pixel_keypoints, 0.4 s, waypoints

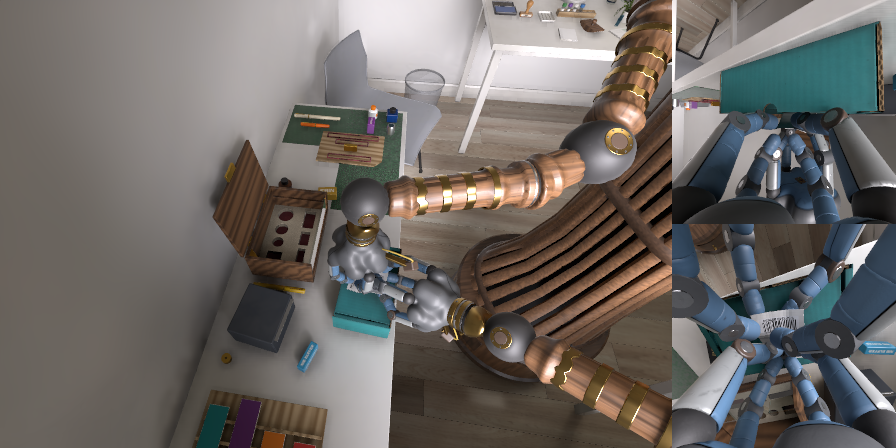R 48 122 817, 0 56 83, -95 26 -18, 10, tips 0 -15 179, 15 0 179, -1 15 178, -15 0 178. L 112 126 797, -65 -24 72, -23 97 11, 29, tips 0 27 180, 24 -2 179, 0 -21 179, -21 0 178. Base. Camera 831, -2 -57 -82

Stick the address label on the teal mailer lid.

R522542515526576514512583512t500500500i501500501m501502501r499500501 L590613501546590500548573502t500489495i486501494m500513494r511500495 B500500500
